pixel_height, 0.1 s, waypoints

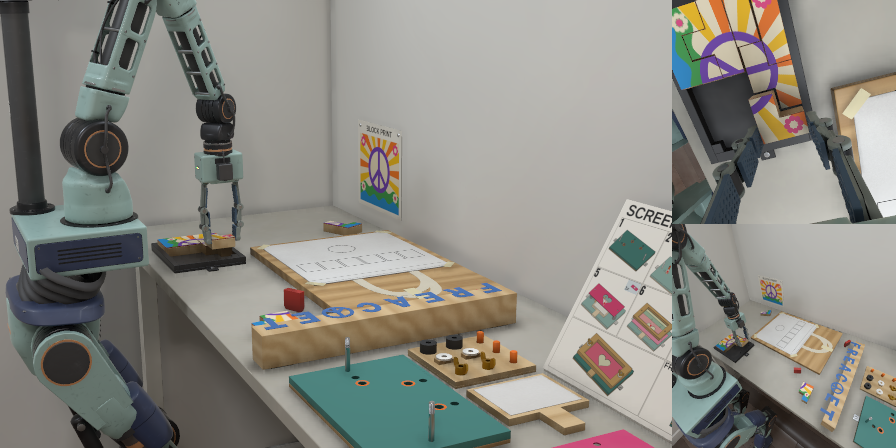R -263 516 2009, 0 100 1, 91 -1 42, 54. Base. Camera 586, 0 24 97, 100 1 0

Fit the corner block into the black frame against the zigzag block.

R221234063499501500490 B500500500
